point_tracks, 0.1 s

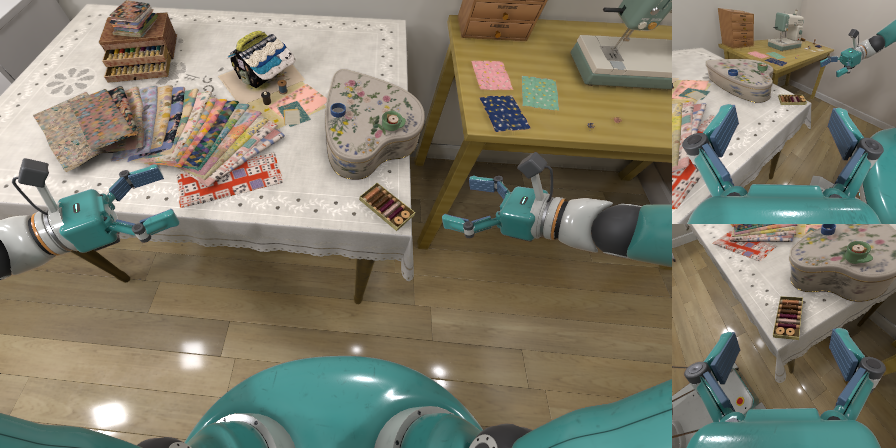R 220 -42 589, -71 -22 67, 61 -67 43, 96. L -254 -48 493, 87 -39 31, 50 68 -54, 96. Camera 637, 0 -51 -86
0: (530.1, 213.3, 0.510)
1: (441.4, 221.3, 0.564)
2: (470.2, 180.4, 0.614)
10: (78.9, 222.4, 0.455)
11: (176.2, 217.1, 0.461)
12: (159.2, 169.0, 0.524)

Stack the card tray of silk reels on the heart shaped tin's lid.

0: (497.6, 205.5, 0.531)
1: (417.5, 216.3, 0.600)
2: (450.5, 179.9, 0.646)
10: (79.0, 222.3, 0.455)
11: (176.3, 217.0, 0.461)
12: (159.3, 169.0, 0.524)
